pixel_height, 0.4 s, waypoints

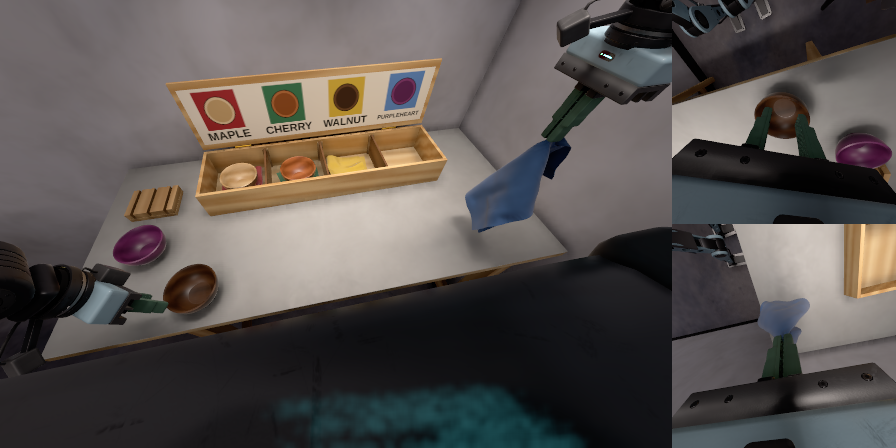R 360 216 333, 1 100 -1, -20 1 98, 2. L -352 436 118, 16 97 16, -93 10 34, 34. Base. Head -12 55. Camera 550, 0 82 57, 100 0 0

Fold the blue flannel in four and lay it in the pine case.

R529121351500500501498 L163287129521523500503 B500500500
